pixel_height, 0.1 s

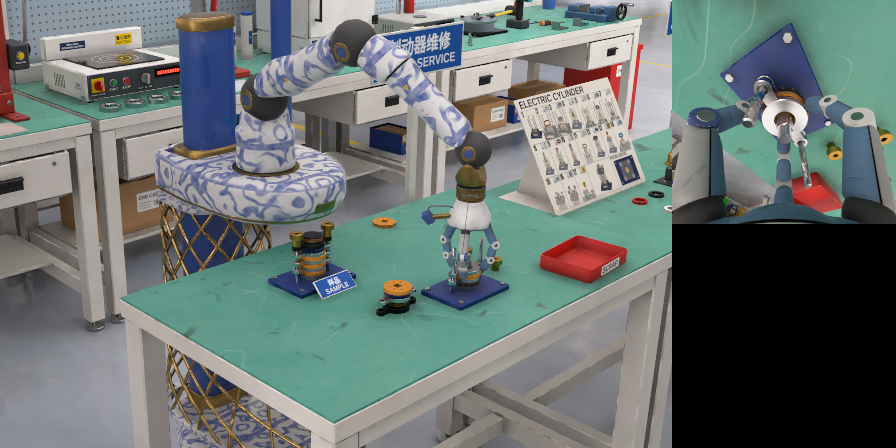R 278 787 1858, 0 100 0, 29 0 96, 56, tips 0 -36 146, 31 18 147, -31 18 147. Base. Camera 848, 0 35 94, 100 -1 0

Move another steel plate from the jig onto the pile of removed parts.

R465264062500500500494t500504500i497499500m502500500 B500500500
